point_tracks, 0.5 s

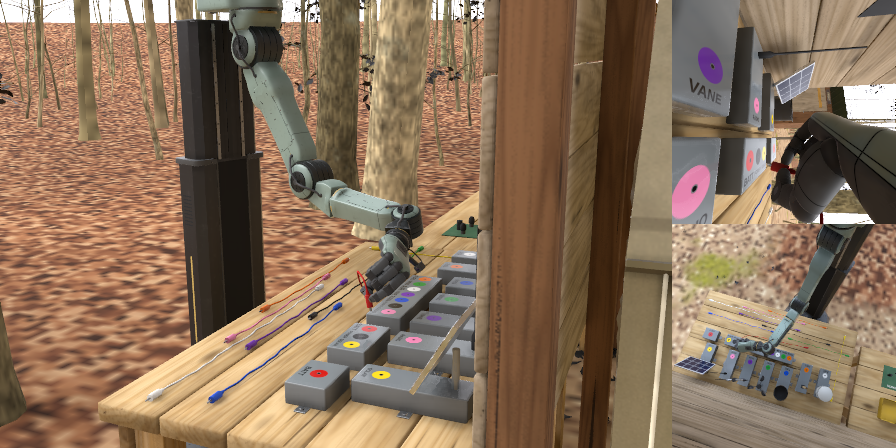R 67 165 1580, -68 69 -24, 30 -3 -95, 0, tips 22 41 129, 25 67 131, 8 54 76, -14 52 67. Base. Camera 625, -2 -97 -23
0: (402.0, 259.9, 1.609)
1: (364.2, 298.2, 1.590)
2: (367.5, 298.8, 1.570)
3: (0.022, 0.041, 0.129)
4: (0.025, 0.067, 0.131)
5: (0.008, 0.054, 0.076)
6: (-0.014, 0.052, 0.067)
base: (0.000, 0.000, 0.000)

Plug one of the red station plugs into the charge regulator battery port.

0: (403.4, 275.9, 1.602)
1: (363.7, 311.0, 1.570)
2: (369.3, 313.8, 1.554)
3: (0.023, 0.050, 0.125)
4: (0.026, 0.057, 0.126)
5: (0.008, 0.053, 0.076)
6: (-0.014, 0.052, 0.068)
